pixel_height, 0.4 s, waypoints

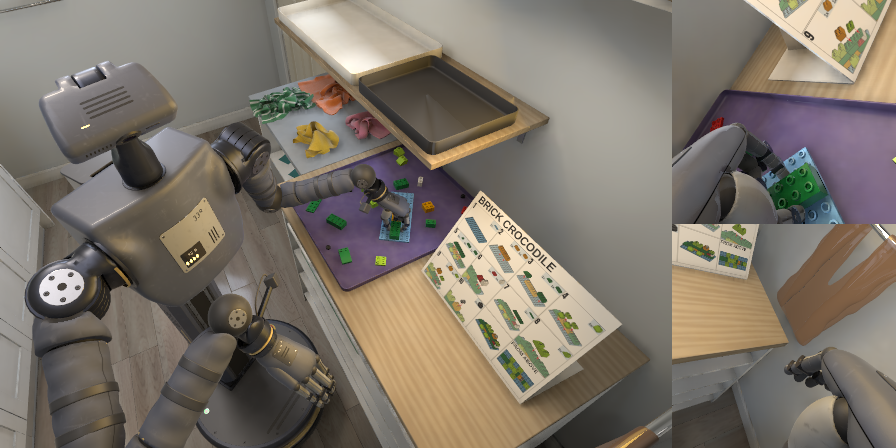R -119 771 297, 0 100 0, 92 0 -40, 96, tips 15 -12 123, 21 106 124, 4 106 125, -13 107 122, -28 104 102. L 125 943 824, 0 100 0, -98 0 19, 15, tips 15 -25 124, 16 -65 125, 7 -45 63, -10 -42 56, -22 -42 51. Base. Camera 976, -5 74 67, 100 7 0

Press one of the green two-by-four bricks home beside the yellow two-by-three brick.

R305373204500500500500 L395231014500500501486t505462484i506535483m500500500r500500500l501501500 B500500500
